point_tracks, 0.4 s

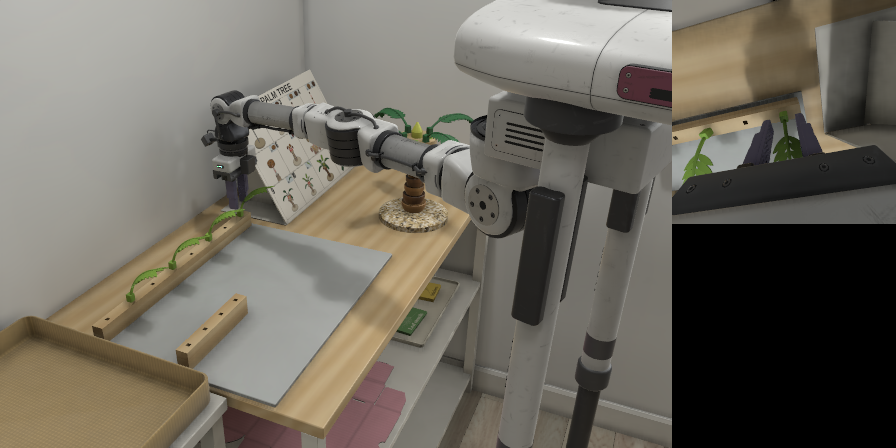R -227 -55 1603, 2 89 46, 43 -43 80, 32. Base. Camera 774, -1 -89 -46
0: (232.9, 151.1, 1.548)
1: (231.6, 203.7, 1.583)
2: (243.6, 194.9, 1.624)
base: (0.000, 0.000, 0.000)

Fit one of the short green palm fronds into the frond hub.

0: (234.0, 160.9, 1.560)
1: (232.7, 212.9, 1.594)
2: (244.6, 203.9, 1.636)
